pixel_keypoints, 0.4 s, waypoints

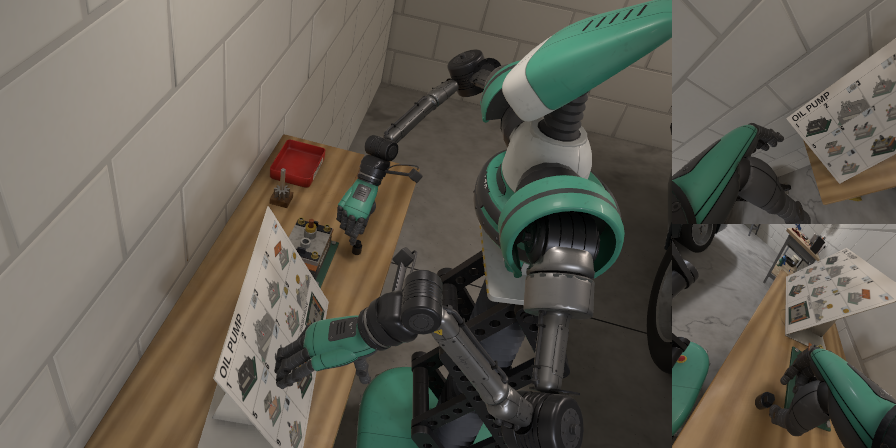R 52 28 1584, -12 74 66, -43 55 -71, 19, tips 15 23 124, 15 71 125, 7 43 74, -10 40 66, -22 39 59. L -16 215 943, -11 74 67, 99 14 0, 96, tips 15 12 123, 21 -106 124, 4 -106 125, -13 -107 122, -28 -104 102. Base. Camera 1132, 11 -74 -67

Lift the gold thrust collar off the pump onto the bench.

R486423449487476454477491451t500498500i500502500m500501501r500500499l500500500 L497640500 B500500500
